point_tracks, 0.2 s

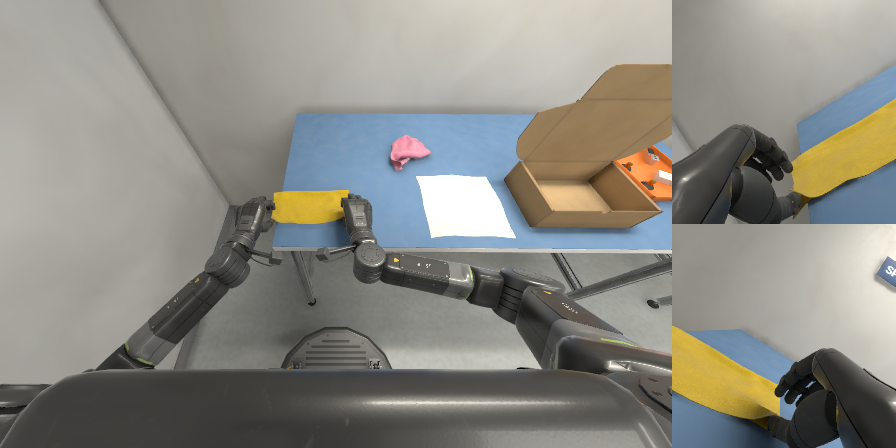R 28 -38 678, -15 -12 98, -1 -99 -12, 21, tips 15 29 124, 21 65 125, 4 65 125, -13 65 122, -28 67 109. L -195 -30 672, 15 -12 98, 0 99 12, 22, tips 15 -28 124, 21 -65 125, 4 -64 125, -13 -65 122, -27 -66 109. Base. Head 0 54. Camera 1372, 0 -55 -83
0: (353.5, 213.3, 0.560)
1: (344.3, 217.2, 0.680)
2: (344.2, 203.6, 0.675)
3: (0.015, 0.029, 0.124)
4: (0.021, 0.065, 0.125)
5: (0.004, 0.065, 0.125)
6: (-0.013, 0.065, 0.122)
7: (-0.028, 0.067, 0.109)
10: (249.1, 216.7, 0.554)
11: (270.3, 220.0, 0.675)
12: (269.8, 206.0, 0.669)
13: (0.015, -0.028, 0.124)
14: (0.021, -0.065, 0.125)
15: (0.004, -0.064, 0.125)
16: (-0.013, -0.065, 0.122)
17: (-0.027, -0.066, 0.109)
base: (0.000, 0.000, 0.000)
head: (0.000, 0.948)

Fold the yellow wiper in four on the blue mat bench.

0: (354.7, 215.6, 0.556)
1: (345.2, 219.0, 0.676)
2: (345.1, 205.4, 0.671)
3: (0.015, 0.028, 0.124)
10: (247.5, 218.7, 0.551)
11: (269.1, 221.3, 0.671)
12: (268.6, 207.9, 0.666)
16: (-0.012, -0.065, 0.121)
17: (-0.027, -0.067, 0.109)
head: (0.000, 0.946)
